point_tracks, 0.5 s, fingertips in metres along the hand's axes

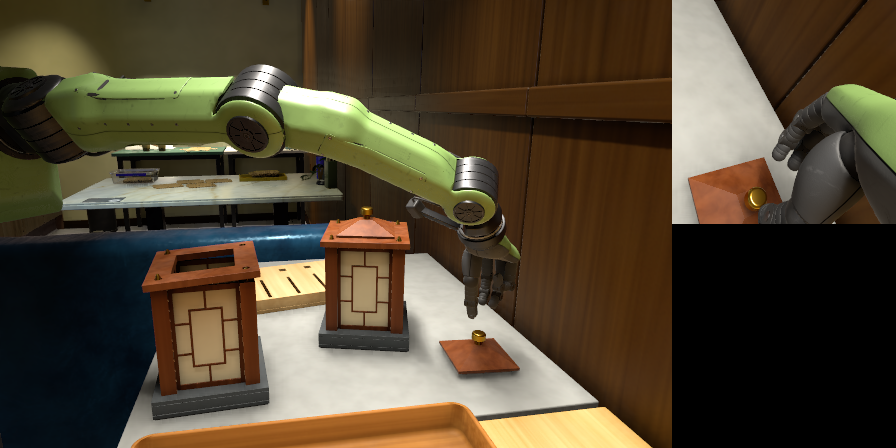R 227 125 739, -2 97 25, 66 -18 73, 39, tips 15 20 124, 24 73 125, 6 73 125, -10 40 66. Base. Camera 402, 0 -97 -25
0: (487.6, 228.9, 0.709)
1: (471.3, 308.5, 0.718)
2: (487.9, 297.3, 0.761)
3 thumb: (0.015, 0.020, 0.124)
4 index: (0.024, 0.073, 0.125)
5 middle: (0.006, 0.073, 0.125)
6 ring: (-0.010, 0.040, 0.066)
base: (0.000, 0.000, 0.000)

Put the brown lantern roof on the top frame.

0: (486.9, 235.5, 0.712)
1: (470.4, 314.7, 0.721)
2: (487.1, 303.1, 0.764)
3 thumb: (0.015, 0.019, 0.124)
4 index: (0.024, 0.074, 0.126)
6 ring: (-0.010, 0.040, 0.067)
